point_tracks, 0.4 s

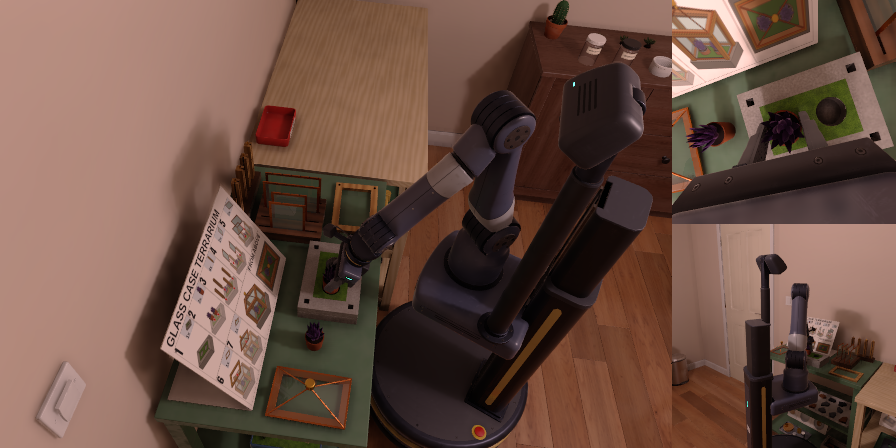R -11 136 1261, -46 52 72, 15 -75 64, 44. Base. Camera 1143, 5 -64 -77
0: (354.2, 254.9, 1.174)
1: (328.4, 288.5, 1.240)
2: (332.5, 267.3, 1.281)
base: (0.000, 0.000, 0.000)

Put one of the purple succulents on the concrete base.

0: (353.9, 257.4, 1.181)
1: (328.4, 289.9, 1.248)
2: (332.2, 270.3, 1.286)
